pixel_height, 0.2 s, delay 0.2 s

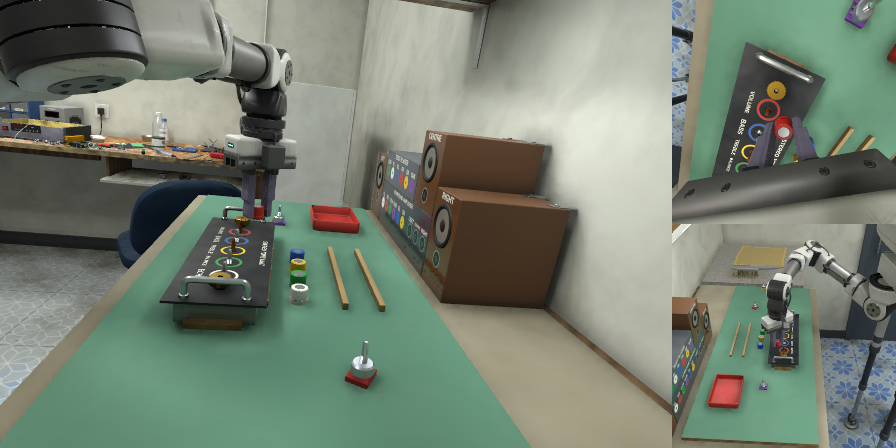R -112 183 675, 0 100 -1, 74 1 68, 24. Base. Camera 272, 3 27 96, 99 -12 0

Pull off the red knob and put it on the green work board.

R292228060500500500476 B500500500
